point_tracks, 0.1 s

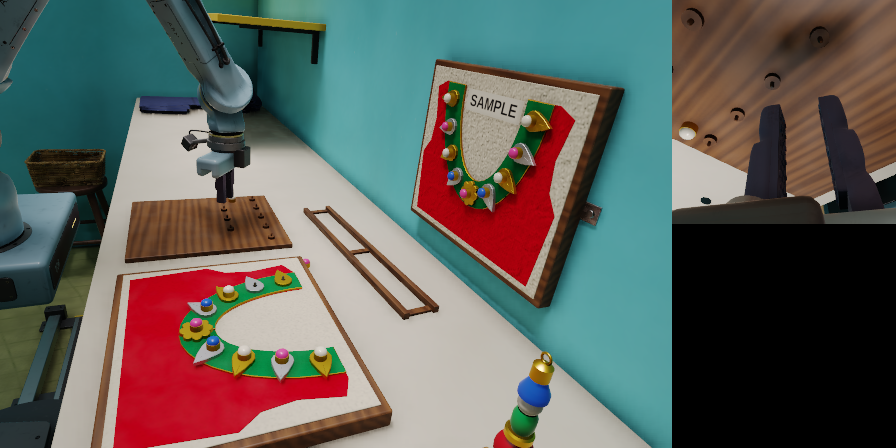R -215 -63 851, -8 91 41, -23 38 -89, 20. Base. Camera 385, 8 -91 -41
0: (225.0, 130.9, 0.802)
1: (231.2, 188.1, 0.869)
2: (221.9, 194.5, 0.833)
base: (0.000, 0.000, 0.000)

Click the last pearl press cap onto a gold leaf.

0: (227.3, 125.0, 0.852)
1: (233.0, 179.5, 0.920)
2: (224.3, 185.3, 0.884)
